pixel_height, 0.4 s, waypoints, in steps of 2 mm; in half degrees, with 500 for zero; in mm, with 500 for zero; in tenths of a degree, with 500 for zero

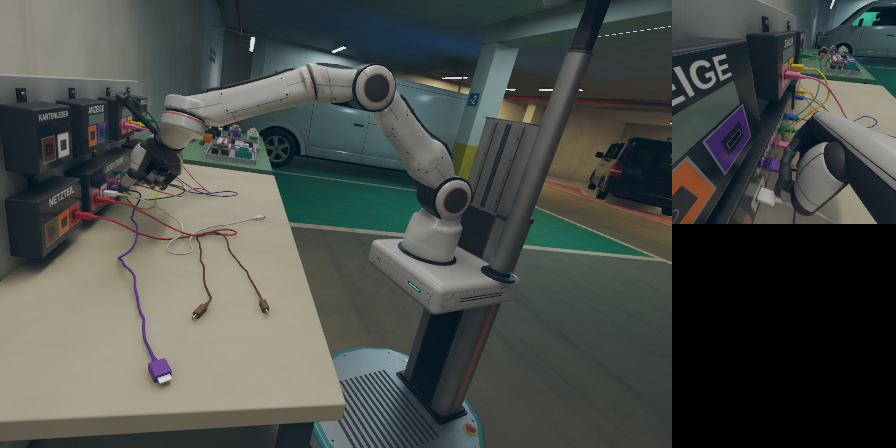R -487 295 864, -52 84 -16, -22 5 98, 0, tips 24 60 152, 27 73 155, 10 63 93, -14 59 83, -30 58 75. Base. Camera 1210, 6 31 95, 98 -18 0

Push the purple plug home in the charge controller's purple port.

R122188457500500500500t503510494i503490493m499500502r500500502l501499502 B500500500
